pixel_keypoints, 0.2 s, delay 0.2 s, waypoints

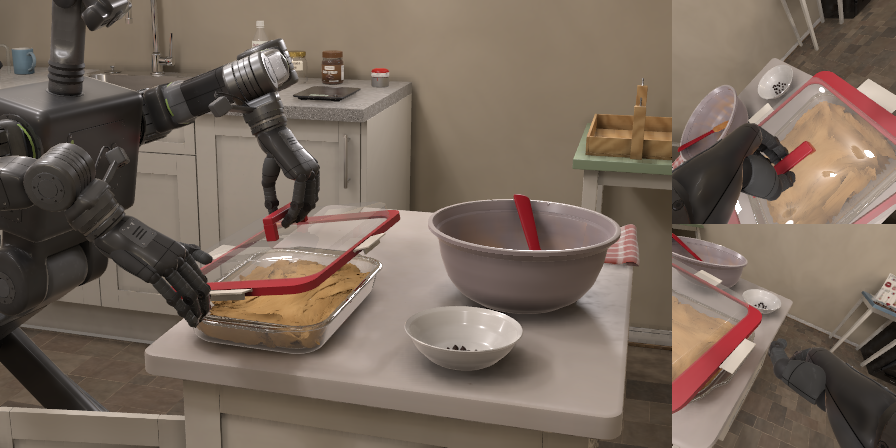R -221 106 1279, 10 84 54, 94 9 -32, 0, tips 62 86 74, 21 93 125, 4 93 125, -12 94 122, -29 104 103. L -87 -13 1526, -17 92 36, -86 -32 41, 8, tips 15 -35 124, 21 -60 126, 4 -57 125, -12 -56 122, -28 -60 109. Base. Camera 573, 0 -96 -28

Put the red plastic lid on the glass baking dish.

R317505500328615501341618501t500500500i500500500m500499500r500500500l500499501 L458394488440498487452505488t500499500i501502499m500500500r500501500l501500500 B500500501
